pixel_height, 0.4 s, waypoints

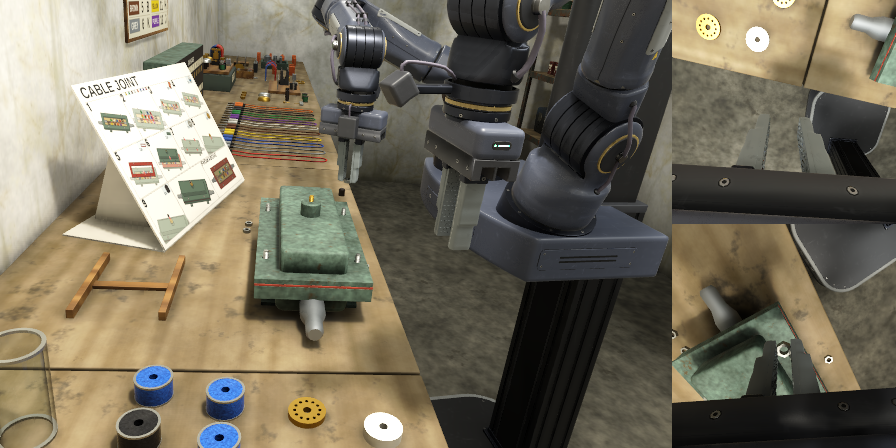R 50 292 955, 1 100 1, 95 0 -30, 12. L 143 211 523, -1 100 0, -24 0 97, 26. Base. Camera 427, 4 38 92, 100 -9 0

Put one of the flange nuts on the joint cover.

R348187121499480500495 L452230216 B500500500
